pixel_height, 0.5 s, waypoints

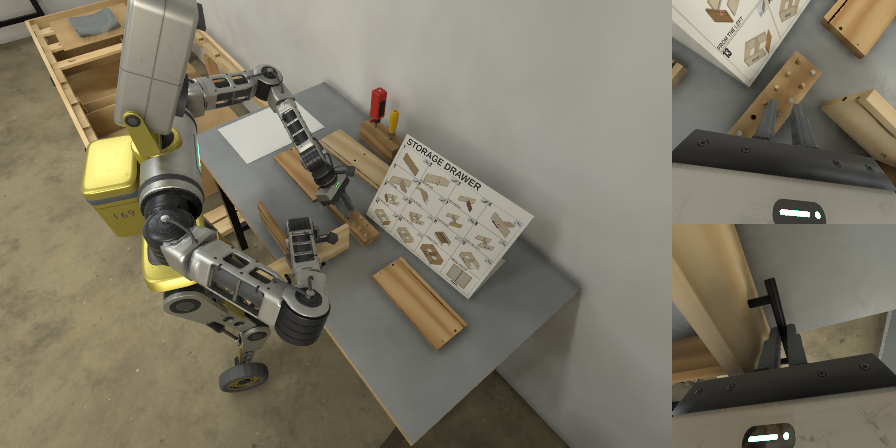R -89 945 529, 0 100 0, 55 0 -83, 11. L 39 926 743, 50 83 -25, -44 0 -90, 20. Base. Camera 1001, 0 80 60, 100 0 0

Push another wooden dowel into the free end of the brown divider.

R304272056500500500489 L348213054500500500500 B500500500
